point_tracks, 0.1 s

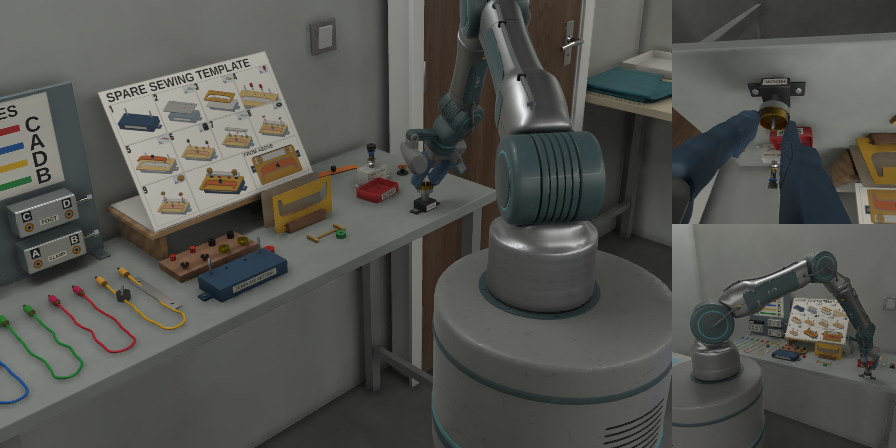R 197 -104 1898, -29 57 77, -90 10 -41, 31. Camera 832, -4 -90 -44
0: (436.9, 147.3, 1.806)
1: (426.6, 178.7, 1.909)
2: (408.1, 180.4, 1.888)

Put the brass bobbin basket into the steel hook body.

0: (436.9, 147.6, 1.806)
1: (428.5, 178.8, 1.911)
2: (406.4, 180.8, 1.886)
